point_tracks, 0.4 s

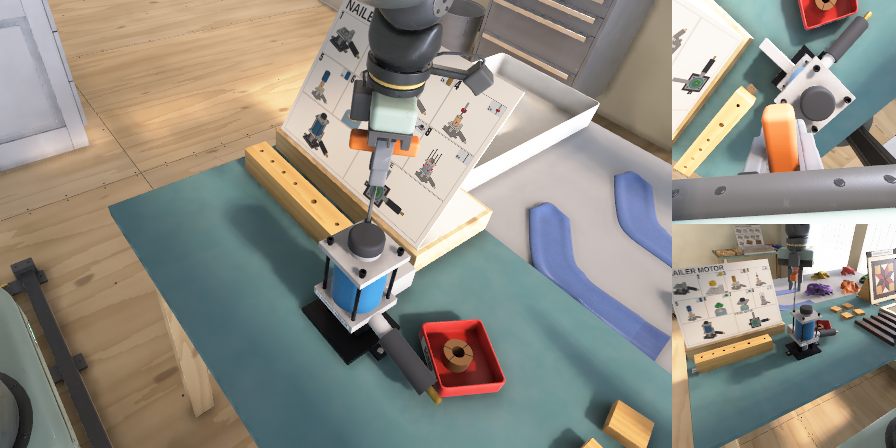R 54 -70 611, -10 70 71, -7 71 -70, 19. Camera 1474, 9 -70 -71
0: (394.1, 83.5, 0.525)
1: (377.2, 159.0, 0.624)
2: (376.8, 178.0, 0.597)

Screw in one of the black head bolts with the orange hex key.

0: (393.5, 86.4, 0.529)
1: (382.7, 168.4, 0.618)
2: (370.1, 172.5, 0.610)
